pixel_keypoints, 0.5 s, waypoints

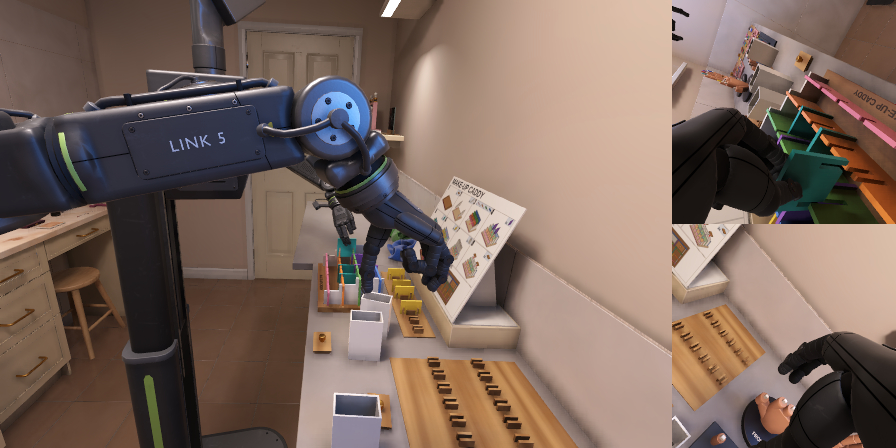R 74 67 379, -4 95 30, 97 -3 22, 65, tips 13 1 105, 20 78 106, 5 78 105, -8 34 56, -18 33 50. L 34 57 1037, 33 92 20, 2 -22 98, 0, tips 12 -33 104, 17 -45 105, 5 -44 105, -8 -36 47, -18 -35 43. Base. Camera 497, 4 -95 -30

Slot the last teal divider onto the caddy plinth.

R574433500530588501593581499t500500500r500501499l501500500 L497473497509523504510527495t502469483i500515493m499516489r500500500l500500500 B500500500
